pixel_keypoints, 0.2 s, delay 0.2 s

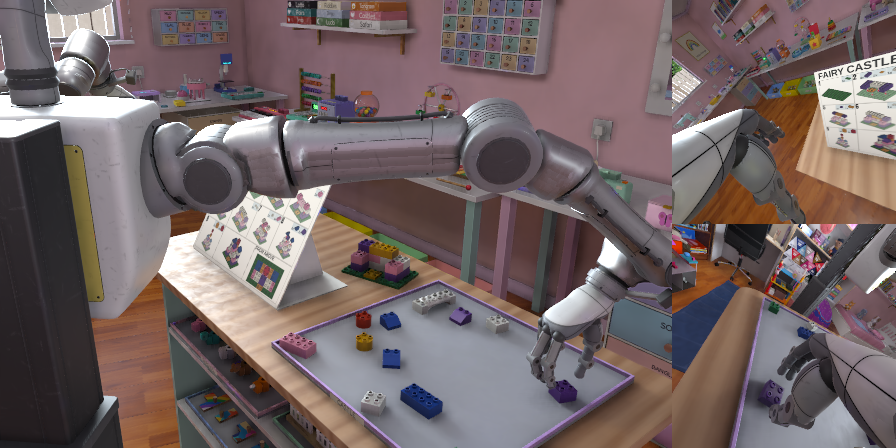R 375 247 995, 0 93 36, -96 9 -25, 45, tips 14 20 134, 25 81 136, 7 82 135, -11 43 71. L -464 -179 1358, 0 93 36, -10 35 -93, 104, tips 9 10 133, 25 -112 135, 6 -113 135, -11 -113 131. Base. Camera 634, 0 -93 -36

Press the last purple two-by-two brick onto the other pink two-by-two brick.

R734643507738735505711742509t501506500i500492500m500492500r500500500 L287299500282389500305370500 B500500500
